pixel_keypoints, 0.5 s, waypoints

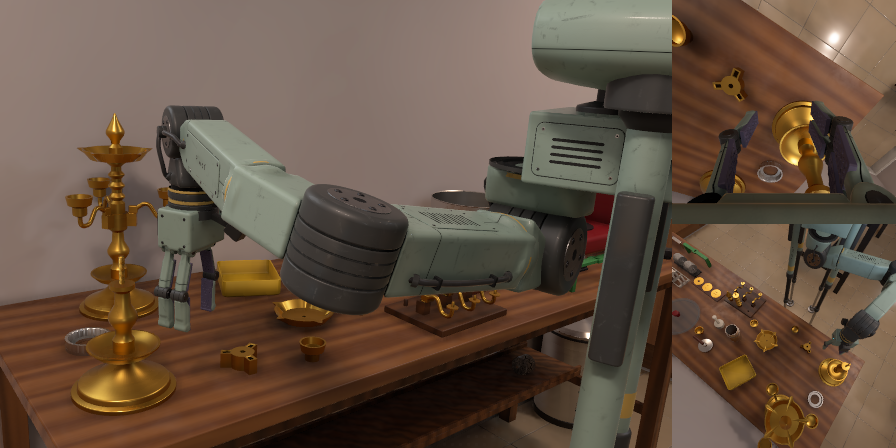R -202 118 888, -6 97 24, -39 20 -90, 66. Base. Camera 467, 6 -97 -24

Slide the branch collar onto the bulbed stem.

R412549617426643614392676612 B500500500
